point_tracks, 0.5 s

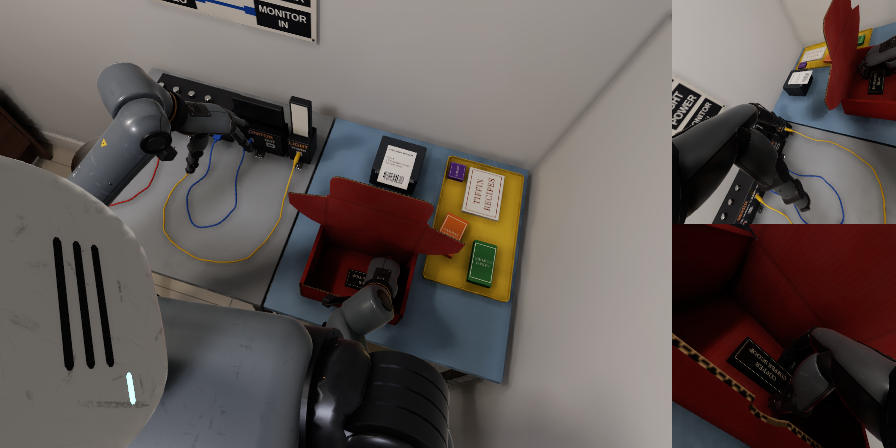R 102 139 965, 14 41 90, 28 -89 36, 45, tips 16 14 123, 26 74 125, 6 75 125, -14 43 57. L -227 -134 800, -11 46 88, -81 47 -35, 96, tips 17 13 122, 29 -106 123, 6 -107 125, -18 -107 121. Base. Camera 950, 4 -42 -91
0: (375.8, 265.8, 0.857)
1: (375.1, 295.4, 0.954)
2: (381.8, 269.4, 0.977)
3: (0.016, 0.014, 0.123)
4: (0.026, 0.074, 0.125)
5: (0.006, 0.075, 0.125)
6: (-0.014, 0.043, 0.057)
10: (208.4, 110.5, 0.694)
11: (190.2, 166.3, 0.780)
12: (244.7, 142.0, 0.820)
13: (0.017, 0.013, 0.122)
14: (0.029, -0.106, 0.123)
15: (0.006, -0.107, 0.125)
16: (-0.018, -0.107, 0.121)
base: (0.000, 0.000, 0.000)

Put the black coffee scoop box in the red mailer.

0: (375.8, 266.2, 0.858)
1: (373.7, 301.2, 0.949)
2: (383.1, 264.6, 0.983)
3: (0.018, -0.002, 0.123)
4: (0.027, 0.085, 0.125)
5: (0.006, 0.086, 0.125)
6: (-0.013, 0.040, 0.066)
10: (208.5, 110.5, 0.694)
11: (190.3, 166.3, 0.780)
12: (244.7, 141.9, 0.820)
